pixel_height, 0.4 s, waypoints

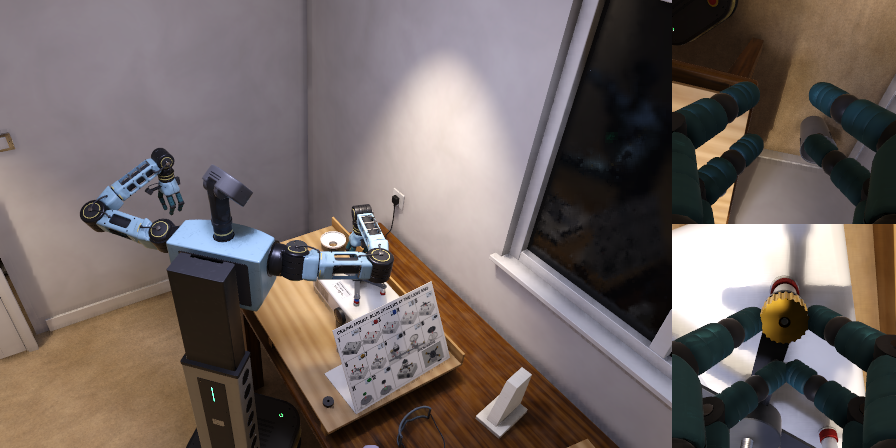R 126 1376 1609, 0 100 1, 97 0 24, 21, tips 18 -18 131, 19 19 132, -19 7 128, -19 -4 127. L -616 1207 1691, 0 100 0, -70 0 71, 28, tips 19 22 131, 19 -22 131, -19 -21 131, -19 21 131. Base. Camera 1607, 2 60 80, 100 -3 0

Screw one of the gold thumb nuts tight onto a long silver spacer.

R359256230500455500508t500495500i500505500m500505500r500495500 L171207400499500500501t500500500i500499500m500500500r500499499 B500500500
